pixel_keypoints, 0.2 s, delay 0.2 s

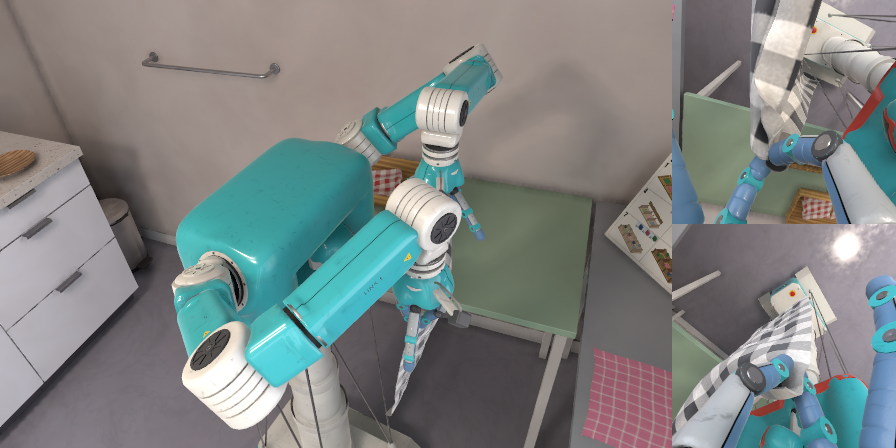R 126 144 759, 10 73 67, -94 -16 31, 0, tips 0 0 123, 76 0 122, 0 9 128, -75 0 122. L 187 -14 944, 9 78 63, -79 43 -43, 0, tips 0 -5 113, 99 0 106, 0 -17 119, -96 0 108. Base. Camera 1095, -9 -78 -62

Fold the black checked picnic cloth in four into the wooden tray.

R587563499592646500579642500t500523482i500500500m500459467r500500500 L603405500597492501604485501t500497498i499500501m500510495r500500500 B525497560
